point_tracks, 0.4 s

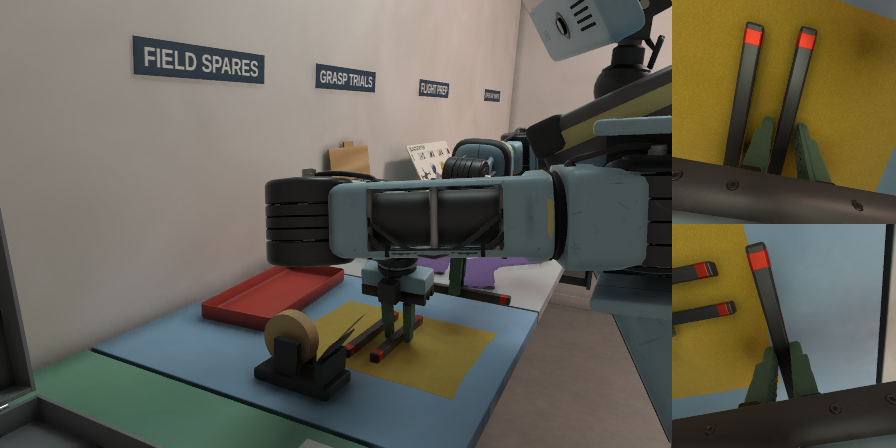R 227 118 1060, -3 98 22, 44 -18 88, 15. L 108 185 963, 6 93 36, 87 12 -47, 24. Base. Camera 1199, 4 -98 -21
0: (460.6, 223.5, 1.034)
1: (453.0, 288.1, 1.045)
2: (457.7, 282.9, 1.076)
10: (396.1, 267.7, 0.920)
11: (409.8, 333.6, 0.953)
12: (386.2, 328.2, 0.973)
base: (0.000, 0.000, 0.000)

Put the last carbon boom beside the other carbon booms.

0: (460.7, 223.5, 1.034)
1: (453.5, 287.6, 1.048)
2: (457.4, 283.3, 1.073)
10: (397.0, 258.3, 0.915)
11: (410.4, 324.8, 0.948)
12: (386.3, 319.8, 0.968)
